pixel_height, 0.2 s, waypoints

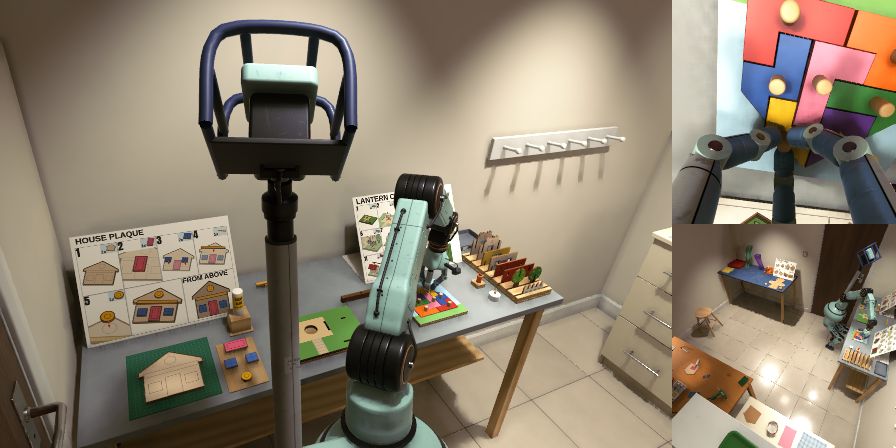R 365 859 1190, -1 100 0, -99 -1 -11, 8, tips 0 -11 146, 10 6 146, -11 6 146. Base. Camera 893, 3 47 88, 100 -6 0

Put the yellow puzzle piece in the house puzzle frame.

R428285033499498499517t500491500i508505500m493505500 B499500500
